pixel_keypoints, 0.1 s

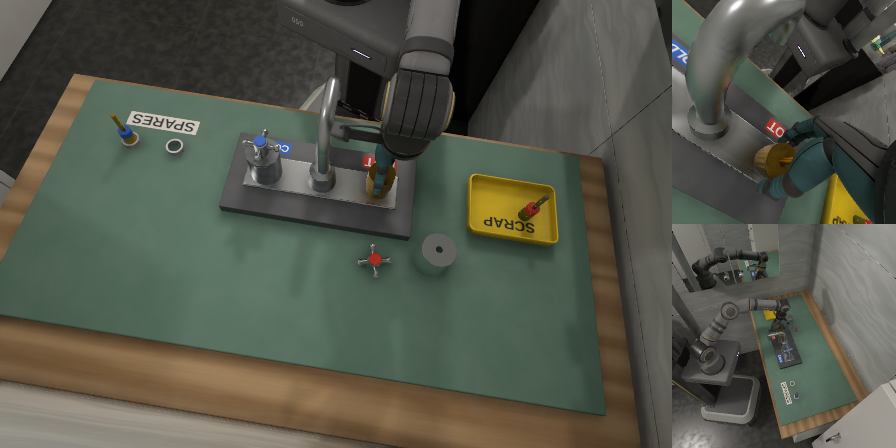R 73 -77 617, -15 66 73, 27 -69 67, 51, tips 13 7 105, 20 71 105, 5 71 105. Base. Camera 616, 5 -39 -92

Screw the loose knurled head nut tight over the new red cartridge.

R566329500541443509548412492t500510500i500490500m500490500 B500500500
